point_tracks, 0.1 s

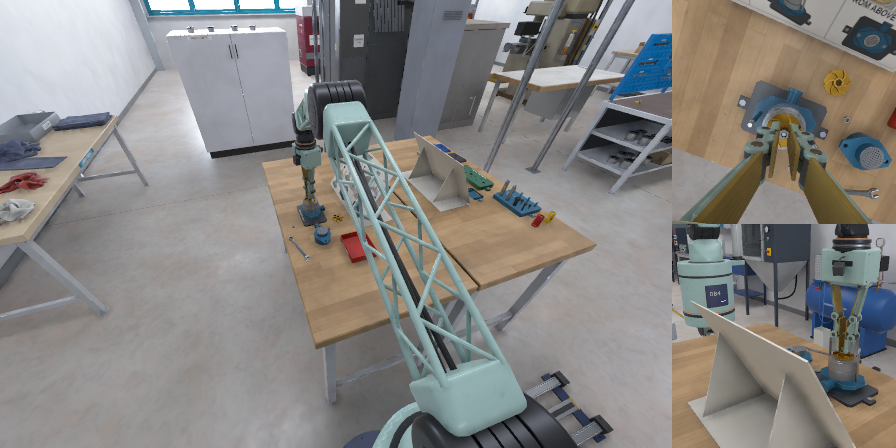R -127 -151 1256, 0 75 66, 56 55 -63, 12. Camera 858, 0 -75 -66
0: (307.0, 170.0, 1.177)
1: (307.1, 190.3, 1.266)
2: (310.4, 193.5, 1.246)

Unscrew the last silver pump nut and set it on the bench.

0: (307.0, 170.0, 1.177)
1: (306.6, 190.8, 1.263)
2: (311.0, 192.9, 1.250)
